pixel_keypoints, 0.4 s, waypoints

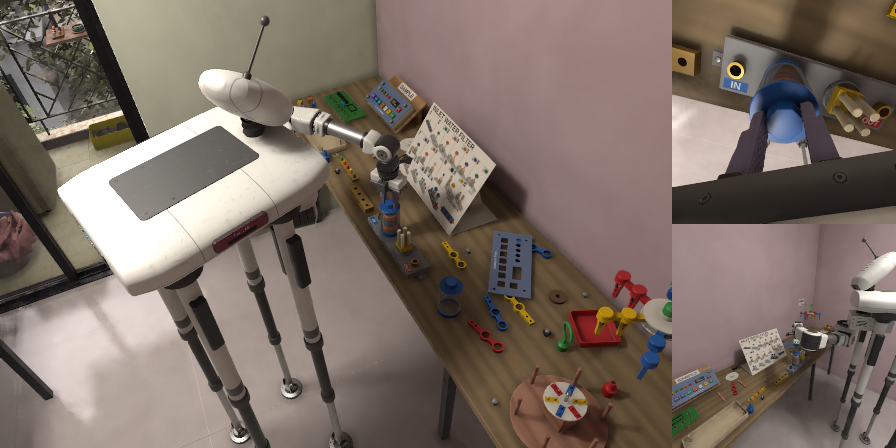R 180 -73 1720, 11 70 71, 78 38 -50, 33. Base. Camera 1334, -10 -71 -70

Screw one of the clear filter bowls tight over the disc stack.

R550426500551460501551473499 B500500500
